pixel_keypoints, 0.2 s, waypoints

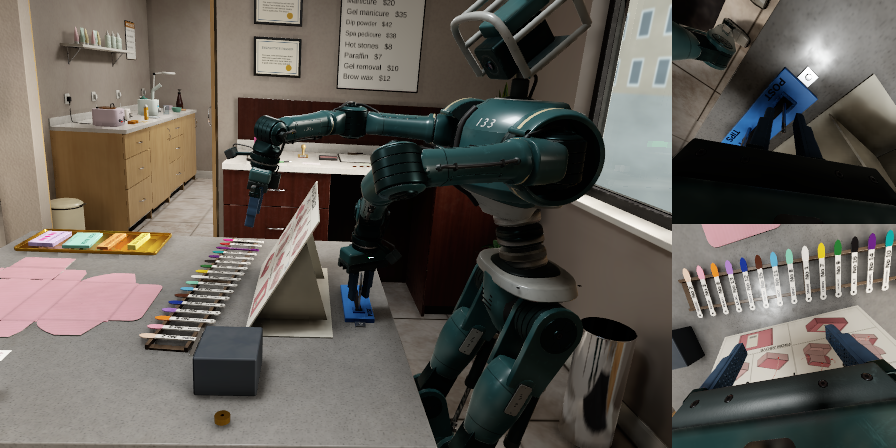R -202 -23 1240, -24 93 27, -3 -29 96, 110. L 54 166 1215, -11 93 36, -85 10 -51, 28. Base. Camera 547, 5 -96 -28

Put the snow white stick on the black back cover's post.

R427414500 L528533500512604498531599501 B500500500
